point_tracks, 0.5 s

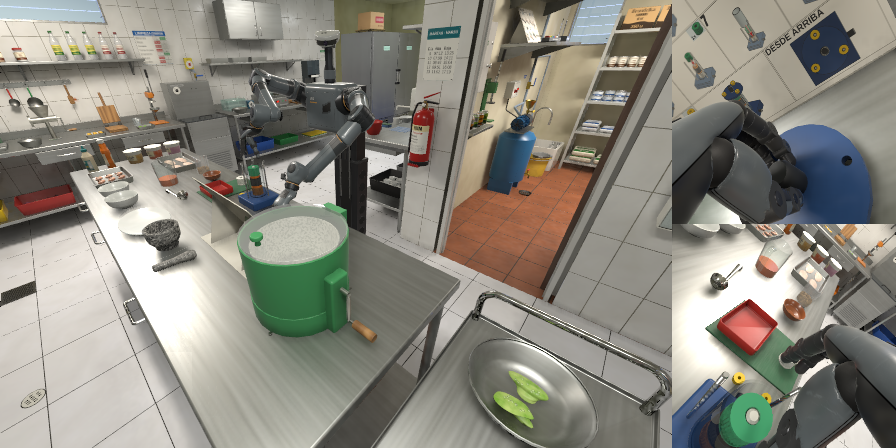R -412 -338 1357, 4 85 52, -76 -31 57, 96, tips 17 -11 122, 29 105 124, 6 105 125, -13 40 67. L -238 -25 1260, 3 86 52, 57 -44 69, 19, tips 16 -28 123, 25 -64 124, 6 -63 124, -14 -43 57. Base. Camera 656, -3 -86 -51
0: (245.0, 127.7, 1.295)
1: (257.3, 155.3, 1.324)
2: (243.2, 151.3, 1.390)
3: (0.017, -0.011, 0.122)
4: (0.029, 0.105, 0.124)
5: (0.006, 0.105, 0.125)
6: (-0.013, 0.040, 0.067)
10: (278.6, 193.2, 1.198)
11: (285.2, 215.7, 1.274)
12: (279.1, 219.4, 1.246)
13: (0.016, -0.028, 0.123)
14: (0.025, -0.064, 0.124)
15: (0.006, -0.063, 0.124)
16: (-0.014, -0.043, 0.057)
base: (0.000, 0.000, 0.000)

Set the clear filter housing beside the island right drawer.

0: (246.2, 134.7, 1.310)
1: (258.4, 161.8, 1.339)
2: (244.3, 157.6, 1.404)
3: (0.017, -0.011, 0.123)
5: (0.006, 0.104, 0.125)
10: (278.7, 193.4, 1.199)
11: (284.1, 216.5, 1.270)
12: (280.3, 218.8, 1.253)
13: (0.020, -0.054, 0.114)
14: (0.024, -0.051, 0.120)
15: (0.006, -0.051, 0.120)
